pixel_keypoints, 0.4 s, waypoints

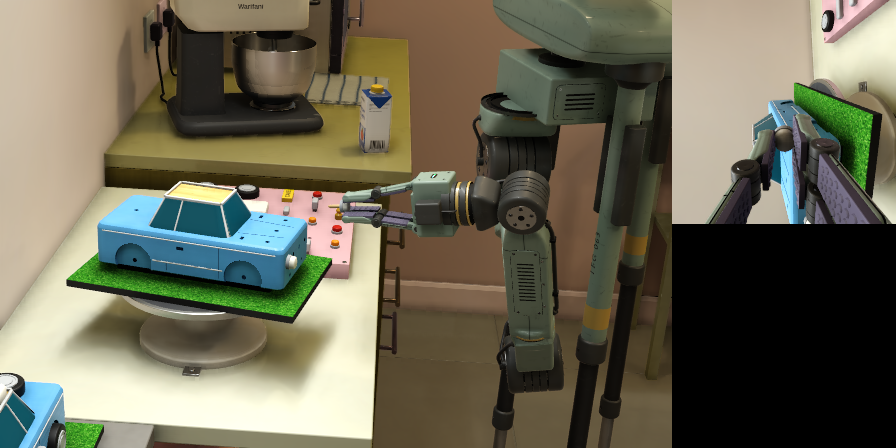R 30 -27 1644, -95 1 31, 12 94 31, 13. Base. Camera 1662, 5 -92 -38

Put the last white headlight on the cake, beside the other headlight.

R589545489508518483507537482 B500500500
